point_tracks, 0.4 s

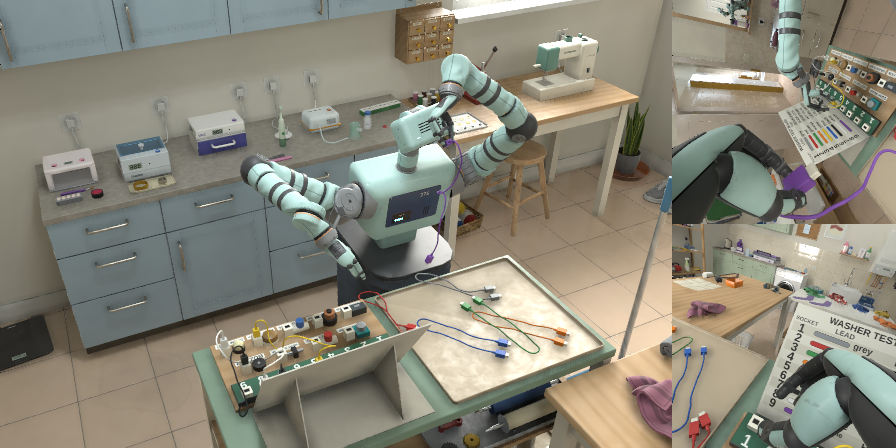R 63 128 1760, 49 61 63, 39 49 -78, 16, tips 12 20 104, 13 59 105, 6 36 62. L 295 -221 1759, 33 94 4, 84 -31 44, 5, tips 12 -26 105, 13 -51 106, 6 -38 52. Base. Camera 1320, -2 -84 -55
0: (336.8, 244.9, 1.685)
1: (355.9, 267.7, 1.774)
2: (361.5, 275.1, 1.746)
3: (0.012, 0.020, 0.104)
4: (0.013, 0.059, 0.105)
5: (0.006, 0.036, 0.062)
10: (431.5, 97.0, 1.754)
11: (449.9, 138.7, 1.764)
12: (442.6, 141.2, 1.753)
13: (0.012, -0.026, 0.105)
14: (0.013, -0.051, 0.106)
15: (0.006, -0.038, 0.052)
base: (0.000, 0.000, 0.000)

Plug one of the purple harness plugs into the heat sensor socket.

0: (337.1, 245.3, 1.684)
1: (356.1, 268.0, 1.774)
2: (361.8, 275.5, 1.746)
3: (0.013, 0.020, 0.104)
4: (0.012, 0.060, 0.106)
5: (0.006, 0.037, 0.062)
10: (414.4, 126.3, 1.776)
11: (428.6, 168.8, 1.791)
12: (422.4, 170.6, 1.783)
13: (0.015, -0.047, 0.097)
14: (0.017, -0.031, 0.098)
